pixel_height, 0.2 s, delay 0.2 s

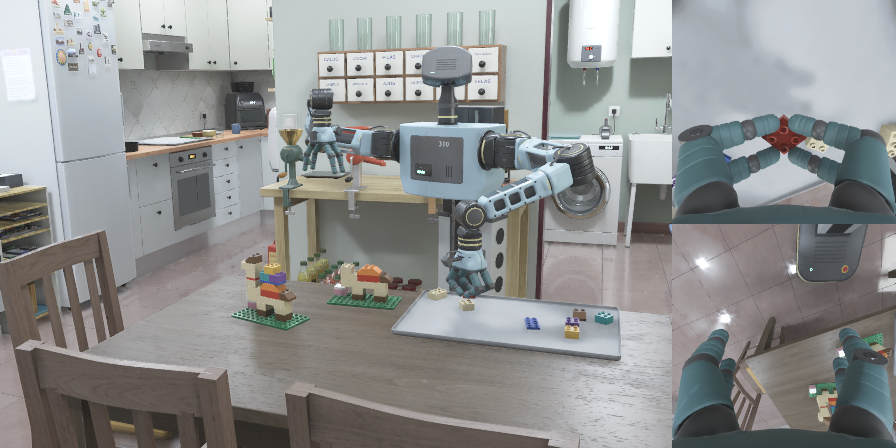R -48 275 2185, 0 100 0, 74 0 -67, 112, tips 19 -66 131, 19 66 131, -19 66 131, -19 -66 131. L 328 553 1648, 0 100 -1, -54 1 84, 6, tips 19 11 108, 19 -11 108, -19 -12 108, -19 12 108. Camera 609, 0 21 98, 100 2 0

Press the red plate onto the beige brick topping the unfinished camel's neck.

R322167334500500500500t500500500i500500500m500500500r500500500 L422277095501505500494t500495496i500508494m500509494r500492494
